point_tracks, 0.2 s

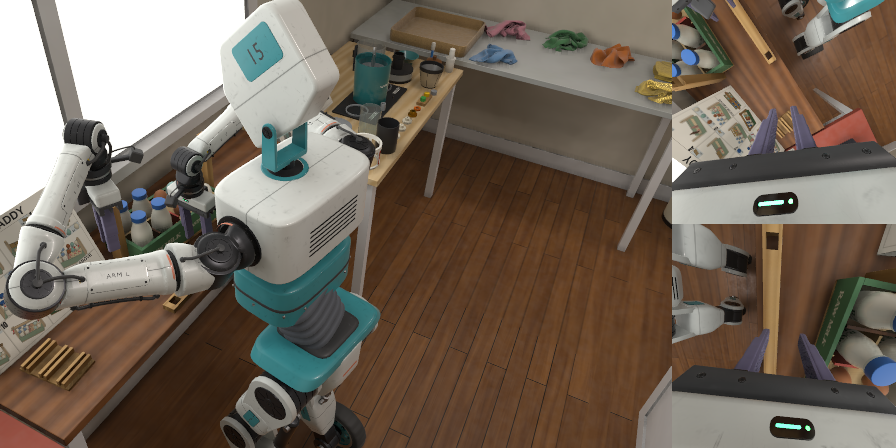R -377 38 1616, -5 74 68, -86 -37 35, 54. L -482 35 1257, -7 77 64, 61 54 -58, 26. Base. Camera 1184, 6 -77 -64
0: (192.6, 203.5, 1.535)
1: (208.4, 241.9, 1.603)
2: (187.3, 231.6, 1.629)
10: (98.5, 194.5, 1.180)
11: (113.5, 245.3, 1.244)
12: (105.1, 233.5, 1.270)
base: (0.000, 0.000, 0.000)

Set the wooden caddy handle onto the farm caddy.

0: (193.4, 218.4, 1.523)
1: (208.8, 257.1, 1.588)
2: (186.7, 247.4, 1.612)
10: (98.6, 194.5, 1.181)
11: (113.5, 245.3, 1.244)
12: (105.1, 233.4, 1.271)
